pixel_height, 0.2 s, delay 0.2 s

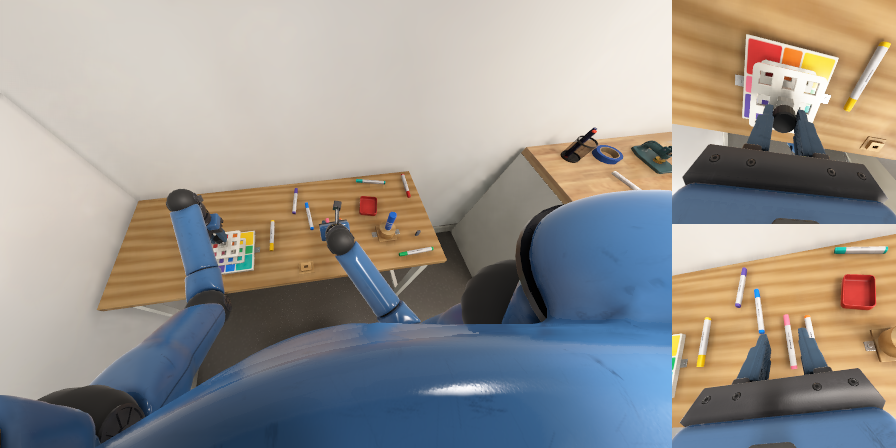R -19 714 431, -14 71 69, 98 0 20, 40. L -434 737 382, 0 100 0, 98 0 17, 31. Base. Camera 872, 0 86 52, 100 0 0

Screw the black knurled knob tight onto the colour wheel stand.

R330223158 L219239123500500500469
